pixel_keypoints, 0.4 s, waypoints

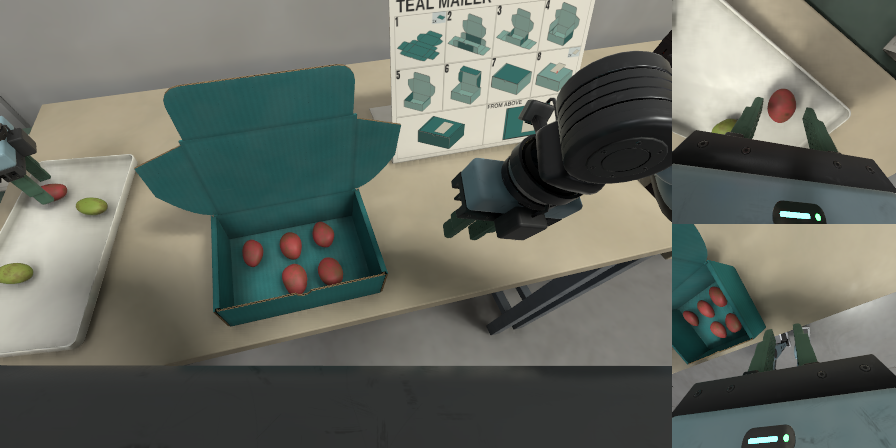R 170 7 423, -18 40 90, 98 8 16, 26. L -569 -74 619, 0 55 84, -51 -72 47, 56. Base. Camera 1299, 0 -54 -84

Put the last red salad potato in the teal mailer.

R691437500 L160382524212430520215469521 B500500500
